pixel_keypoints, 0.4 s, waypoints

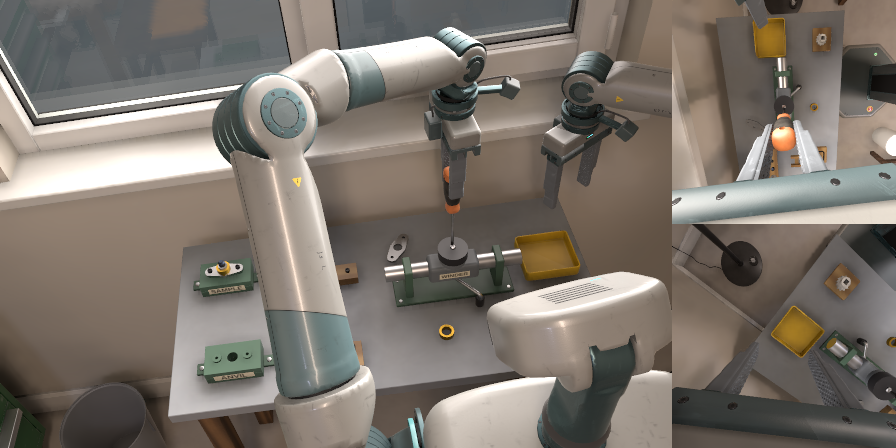R 442 -66 1295, 12 66 74, -82 49 -30, 80. L 202 -70 1173, 11 66 74, 18 72 -67, 31. Base. Camera 1151, -11 -66 -74

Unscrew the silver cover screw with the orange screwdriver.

R737377499747429499710466499 L616357497608446504622425491 B500500500
